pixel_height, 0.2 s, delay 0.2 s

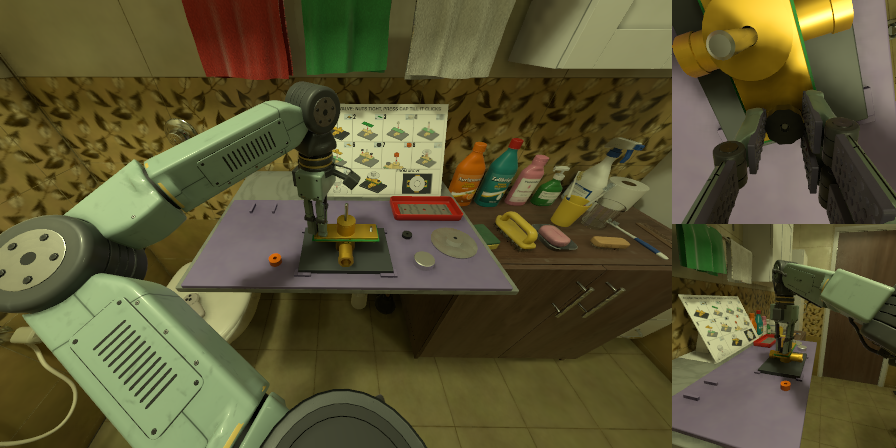R -36 337 399, 1 100 0, -31 0 -95, 25. Base. Camera 439, 0 65 76, 100 0 0

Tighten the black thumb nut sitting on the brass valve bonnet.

R319223102500500500511 B500500500
